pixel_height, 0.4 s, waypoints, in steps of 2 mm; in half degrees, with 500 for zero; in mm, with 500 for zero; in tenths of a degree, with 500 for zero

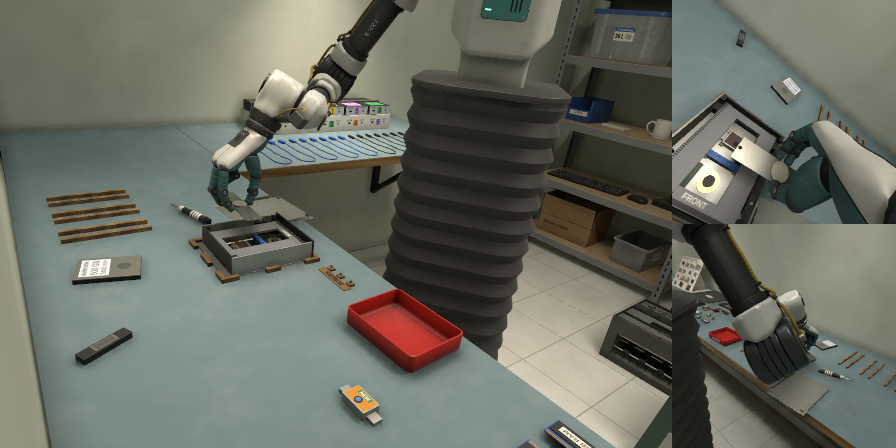R -157 348 876, 7 100 5, -82 8 -56, 26, tips 15 27 124, 24 68 126, 6 68 125, -10 42 56, -22 42 51. Base. Camera 1226, 4 40 92, 100 -9 0

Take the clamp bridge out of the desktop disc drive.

R178184439500500500485t501511497i499495499m500494498r500499501l500500500 B500500500
